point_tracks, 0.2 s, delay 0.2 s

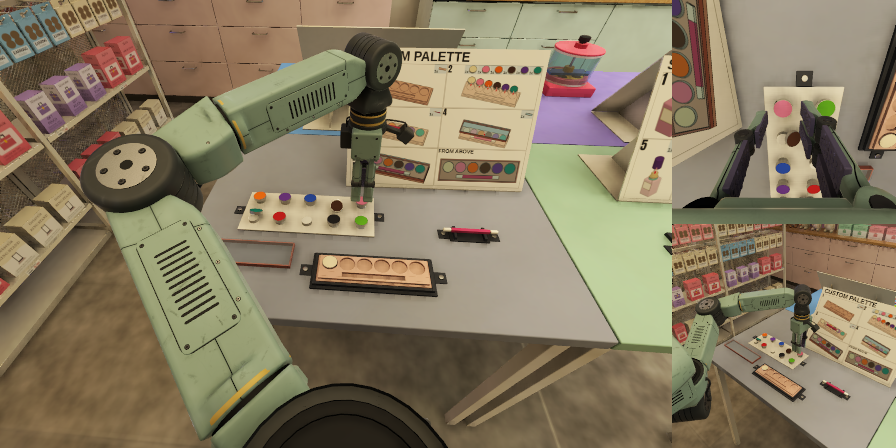R 56 -80 638, 0 69 72, -8 72 -69, 40. Camera 473, 0 -68 -73
0: (365.2, 134.5, 0.552)
1: (361.4, 176.7, 0.659)
2: (360.9, 194.5, 0.618)

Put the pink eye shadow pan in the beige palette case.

0: (365.3, 136.9, 0.555)
1: (361.5, 178.2, 0.663)
2: (361.0, 196.0, 0.622)
